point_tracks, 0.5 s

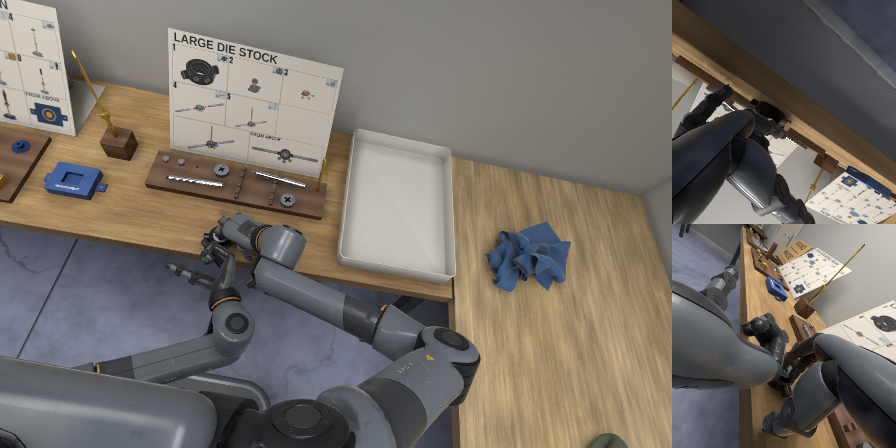R -239 50 897, -27 35 90, -74 -67 4, 60, tips 17 8 124, 27 87 125, 6 83 124, -13 40 67. L -323 64 837, -81 -59 6, -38 43 -82, 69, tips 17 13 122, 29 -102 125, 6 -44 75, -13 -40 66. Base. Camera 882, 18 -46 -87
0: (237.1, 227.0, 0.789)
1: (247.6, 255.2, 0.895)
2: (223.3, 232.5, 0.899)
3: (0.017, 0.008, 0.124)
4: (0.027, 0.087, 0.125)
5: (0.006, 0.083, 0.124)
6: (-0.013, 0.040, 0.067)
10: (233.2, 283.4, 0.830)
11: (176.5, 261.7, 0.801)
12: (204.2, 241.9, 0.874)
13: (0.017, 0.013, 0.122)
14: (0.029, -0.102, 0.125)
15: (0.006, -0.044, 0.075)
16: (-0.013, -0.040, 0.066)
base: (0.000, 0.000, 0.000)

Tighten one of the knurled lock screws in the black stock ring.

0: (237.1, 228.2, 0.800)
1: (248.7, 257.3, 0.904)
2: (224.6, 234.8, 0.910)
4: (0.027, 0.089, 0.124)
5: (0.006, 0.083, 0.125)
10: (232.1, 281.1, 0.822)
11: (174.8, 258.6, 0.792)
12: (203.5, 239.3, 0.868)
14: (0.029, -0.106, 0.123)
15: (0.006, -0.044, 0.074)
